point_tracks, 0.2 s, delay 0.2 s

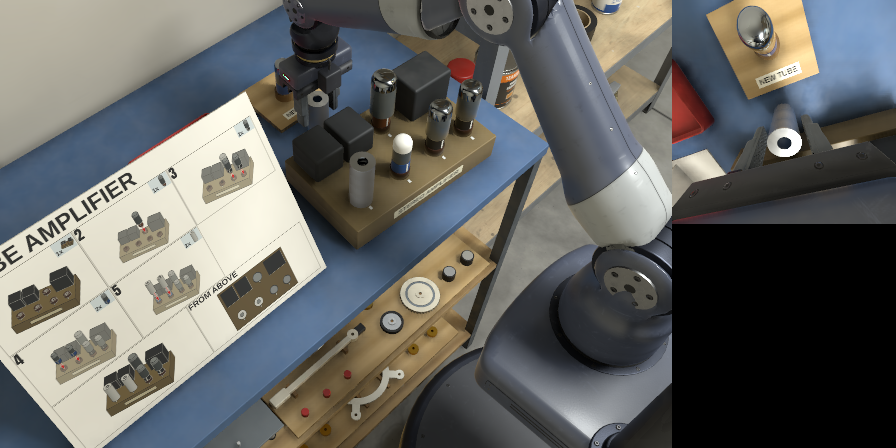R -31 -191 1159, 1 57 82, 77 -52 35, 50. Base. Camera 910, 0 -57 -82
0: (314.4, 53.3, 1.060)
1: (299.8, 118.5, 1.146)
2: (333.0, 98.9, 1.171)
base: (0.000, 0.000, 0.000)

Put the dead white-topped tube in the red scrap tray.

0: (314.3, 50.9, 1.056)
1: (299.7, 116.6, 1.142)
2: (333.0, 96.9, 1.167)
